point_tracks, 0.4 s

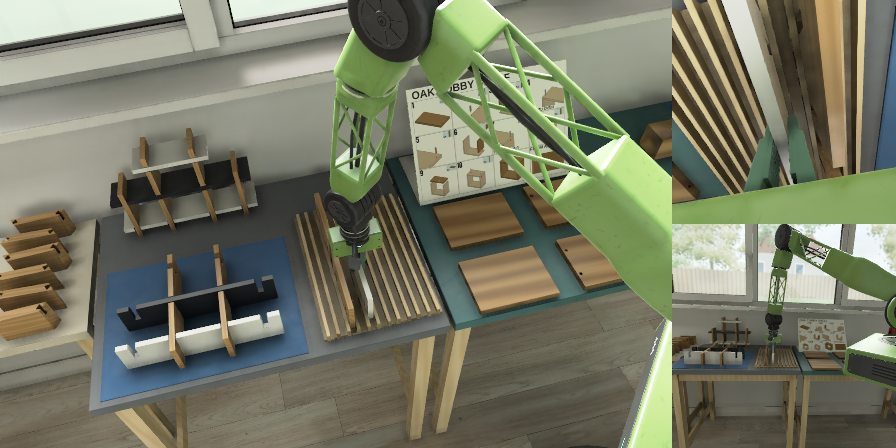R 49 103 1292, 6 64 76, -97 22 -10, 12. Base. Camera 1099, -7 -64 -76
0: (354.1, 235.0, 1.200)
1: (362.6, 265.7, 1.293)
2: (349.5, 268.8, 1.290)
base: (0.000, 0.000, 0.000)

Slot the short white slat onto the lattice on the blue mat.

0: (354.0, 233.5, 1.196)
1: (360.1, 264.9, 1.289)
2: (351.8, 266.9, 1.287)
